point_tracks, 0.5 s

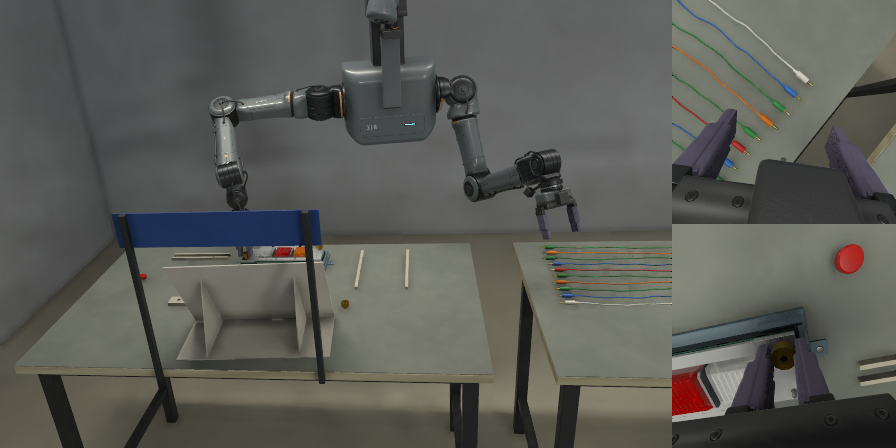R -314 99 2054, 8 91 40, -99 1 17, 24. L 662 22 1740, 22 97 1, -93 21 -31, 94. Base. Camera 958, -7 -91 -40
0: (239.7, 219.9, 2.005)
1: (250.6, 251.6, 2.050)
2: (238.5, 251.6, 2.058)
10: (551.3, 190.5, 1.739)
11: (544.6, 234.7, 1.722)
12: (575.9, 226.2, 1.758)
base: (0.000, 0.000, 0.000)

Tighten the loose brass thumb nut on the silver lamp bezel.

0: (239.6, 219.9, 2.006)
1: (245.6, 253.4, 2.040)
2: (243.4, 249.7, 2.068)
10: (551.3, 190.5, 1.739)
11: (544.5, 234.6, 1.722)
12: (575.9, 226.2, 1.758)
